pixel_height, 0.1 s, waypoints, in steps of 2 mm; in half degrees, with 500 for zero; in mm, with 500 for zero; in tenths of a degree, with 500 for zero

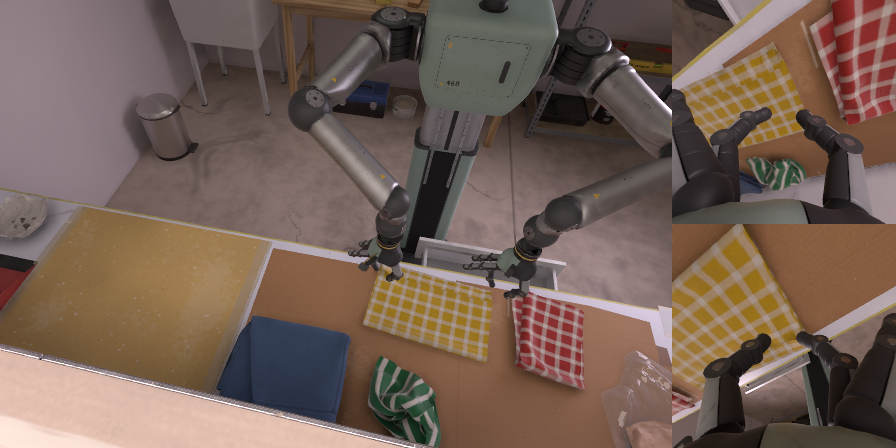R 138 1031 618, 0 100 0, -72 0 70, 29, tips 0 -25 145, 23 103 129, 0 22 147, -23 103 129. L 451 1003 551, -11 99 -10, 70 1 -72, 28, tips 0 24 145, 23 -103 129, 0 -22 147, -23 -102 129. Base. Camera 1979, 0 79 61, 100 -1 0

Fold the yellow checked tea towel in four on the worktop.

R381275477500514500499t500501500i500500500m500500500r500499501 L498293487503514498499t500500500i500500500m500500500r500500500 B499500500
